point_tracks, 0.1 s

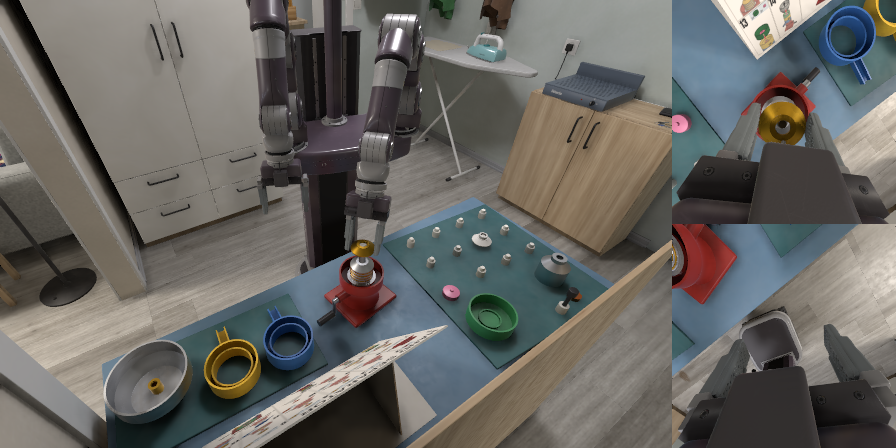R -131 -45 882, 2 85 52, -100 6 -6, 94. L 62 52 783, -10 95 28, -96 -17 23, 57. Base. Camera 740, -1 -77 -64
0: (279.7, 162.5, 0.819)
1: (306.7, 204.6, 0.885)
2: (262.8, 207.2, 0.879)
10: (368.5, 194.7, 0.750)
11: (345.8, 242.3, 0.792)
12: (378.0, 248.4, 0.774)
base: (0.000, 0.000, 0.000)

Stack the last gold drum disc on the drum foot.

0: (279.7, 162.5, 0.819)
1: (306.6, 204.7, 0.885)
2: (262.7, 207.3, 0.879)
10: (367.3, 204.2, 0.766)
11: (346.0, 250.5, 0.808)
12: (375.9, 256.3, 0.792)
